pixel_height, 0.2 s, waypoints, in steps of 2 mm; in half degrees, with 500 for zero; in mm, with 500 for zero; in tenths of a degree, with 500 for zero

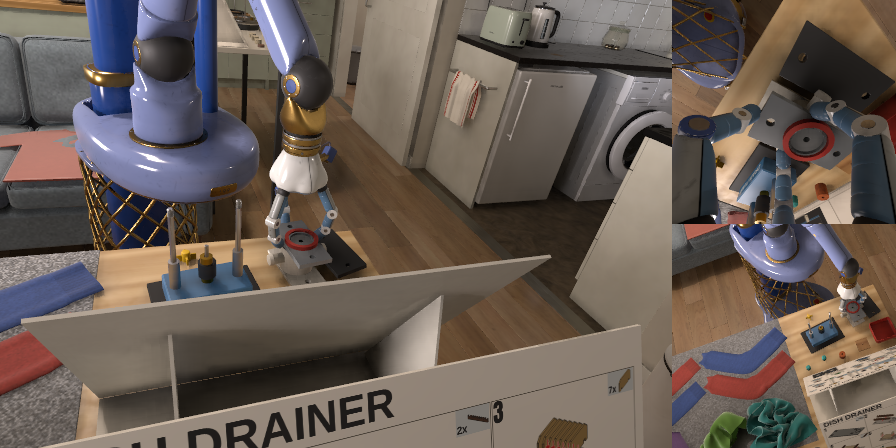R -20 423 666, 0 100 0, 48 0 -88, 61, tips 0 -36 146, 35 19 146, -34 19 146. Base. Camera 1285, 6 52 85, 99 -12 0

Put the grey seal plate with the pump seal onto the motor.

R293223437500500500486t500509498i484492496m515493496 B500500500
